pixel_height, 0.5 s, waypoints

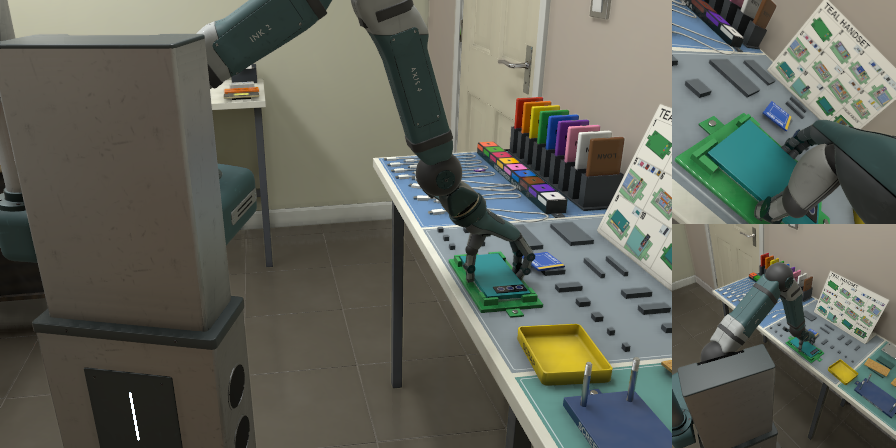R 272 549 1068, 0 100 3, 99 -1 12, 71, tips 15 4 125, 21 90 126, 4 90 125. Base. Camera 573, -1 38 92, 100 3 0

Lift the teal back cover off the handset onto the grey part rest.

R493267034500501501485t501530497i499481499m500488499 B500500500
